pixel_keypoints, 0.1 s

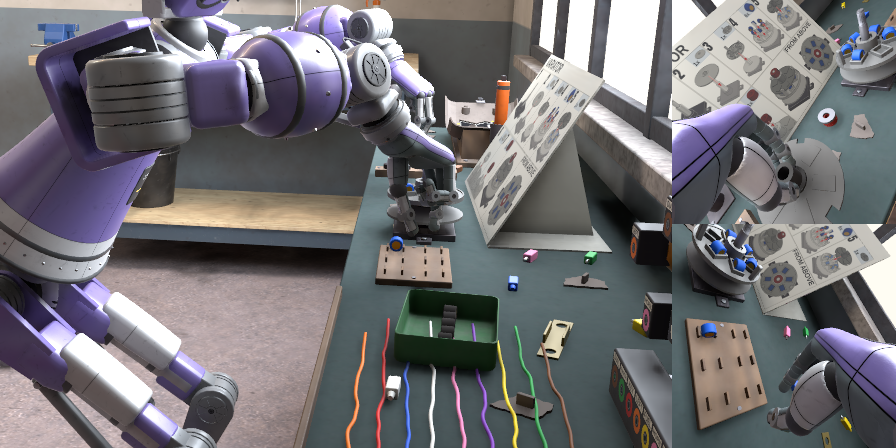R 115 -2 1101, 10 99 11, 80 -15 58, 11, tips 15 28 125, 15 65 126, 6 43 74, -10 40 66. L 139 -176 1610, -3 96 29, -83 -18 53, 16, tips 15 -30 124, 23 -61 125, 6 -60 125, -10 -43 55. Base. Camera 400, 2 -96 -29

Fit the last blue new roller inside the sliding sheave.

R562353541570483545579477548t500500500i500500500m500500499r500500499 L573269500565362497575363502t502482494i498511496m500511495r500500500 B500500500
